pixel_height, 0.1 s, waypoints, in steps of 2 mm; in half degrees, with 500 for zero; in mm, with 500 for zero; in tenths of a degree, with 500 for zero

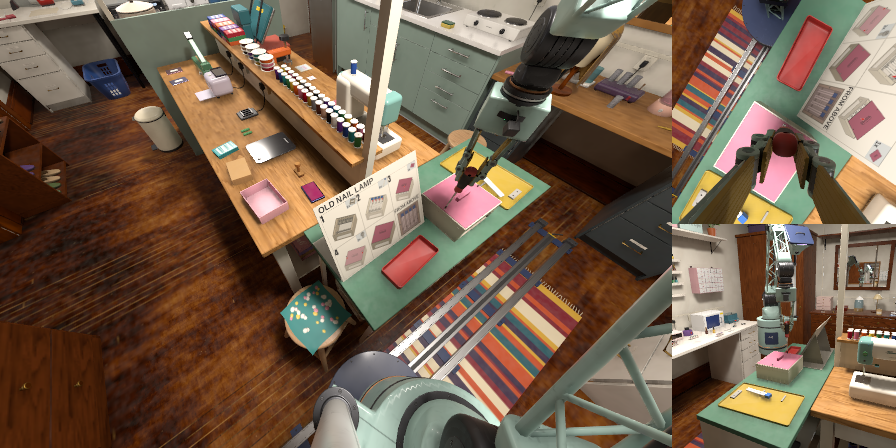R 407 494 506, 0 100 0, -87 0 50, 30. Base. Camera 1565, 0 83 55, 100 0 0

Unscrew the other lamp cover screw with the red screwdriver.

R474165550501514501470 B500500500
